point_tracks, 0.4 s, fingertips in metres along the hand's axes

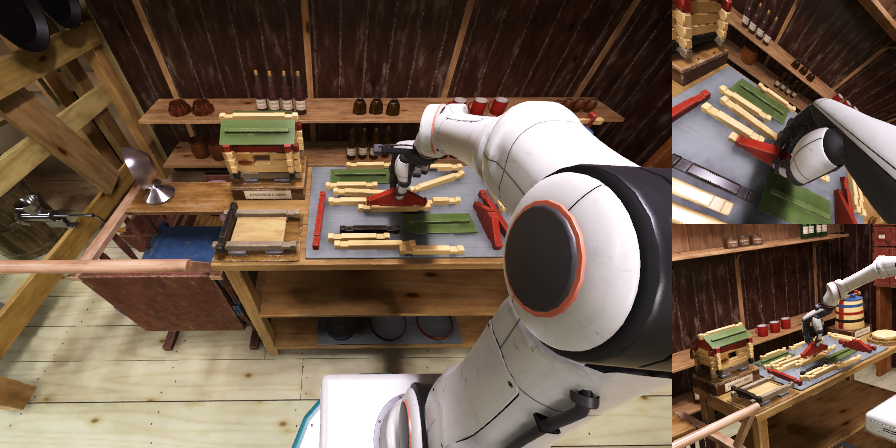R 178 -96 790, 0 68 73, 2 -73 68, 13, tips 21 48 176, 34 82 178, 9 83 178, -15 61 80, -31 60 72. Base. Camera 634, 0 -67 -74
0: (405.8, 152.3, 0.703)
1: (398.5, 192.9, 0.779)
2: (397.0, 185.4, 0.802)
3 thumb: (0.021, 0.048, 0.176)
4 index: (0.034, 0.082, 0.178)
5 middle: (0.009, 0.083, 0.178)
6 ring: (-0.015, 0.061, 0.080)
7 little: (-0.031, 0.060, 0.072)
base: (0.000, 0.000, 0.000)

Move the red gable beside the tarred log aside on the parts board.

0: (436.0, 144.4, 0.730)
1: (425.9, 182.8, 0.812)
2: (424.6, 178.4, 0.826)
3 thumb: (0.023, 0.067, 0.171)
4 index: (0.032, 0.072, 0.175)
5 middle: (0.008, 0.074, 0.174)
6 ring: (-0.015, 0.062, 0.079)
7 little: (-0.031, 0.059, 0.072)
